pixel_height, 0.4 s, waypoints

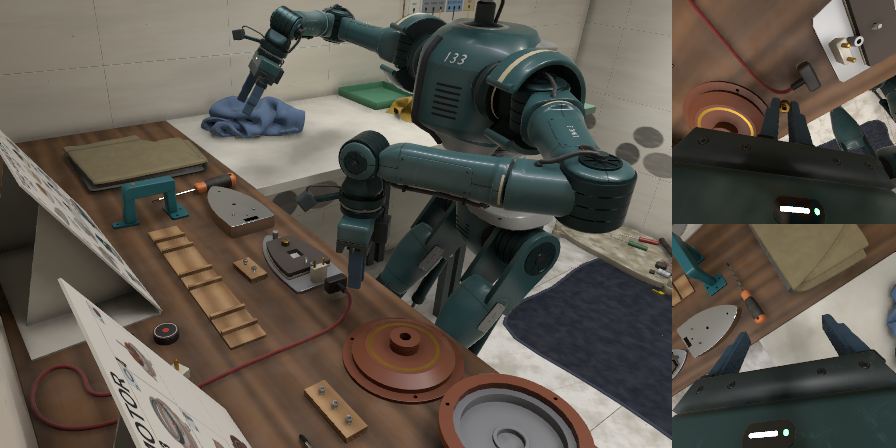R -203 377 1286, -47 87 -13, -26 0 97, 100. L 54 491 728, 0 100 0, 25 0 97, 13. Base. Camera 558, 2 48 88, 100 -4 0

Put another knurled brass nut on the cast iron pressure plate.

R244102181 L333246093500533499496 B500500500
